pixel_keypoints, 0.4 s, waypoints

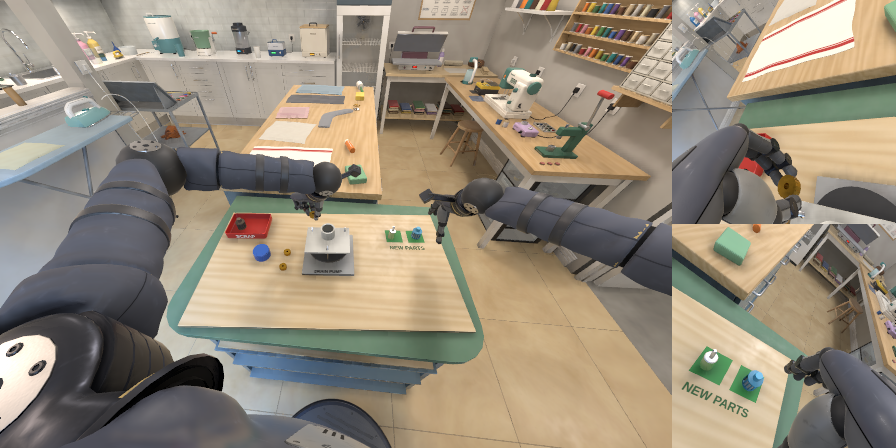R 300 3 673, 1 70 72, 14 -71 69, 96, tips 15 -12 123, 21 106 124, 4 106 125, -13 107 122, -28 104 102. L -71 -32 702, 0 69 72, 58 59 -57, 16, tips 15 -32 124, 24 -62 125, 5 -62 125, -10 -43 56, -22 -42 51. Base. Head 22 46. Camera 651, 0 -70 -72

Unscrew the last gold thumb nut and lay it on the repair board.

R612453500 L450462604457505597455500585t500487496i499506498m500507497r500500500l500500500 B500500500
